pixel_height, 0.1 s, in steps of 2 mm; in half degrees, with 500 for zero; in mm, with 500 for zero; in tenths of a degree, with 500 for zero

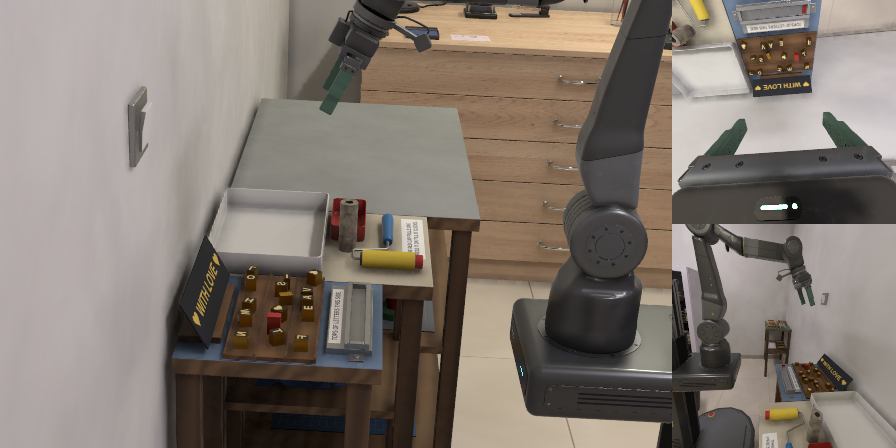R 11 501 1706, -44 90 1, -3 0 -100, 110. Base. Camera 1711, 2 39 92, 100 -4 0

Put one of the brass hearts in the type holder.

R329093605500500500500 B498488498
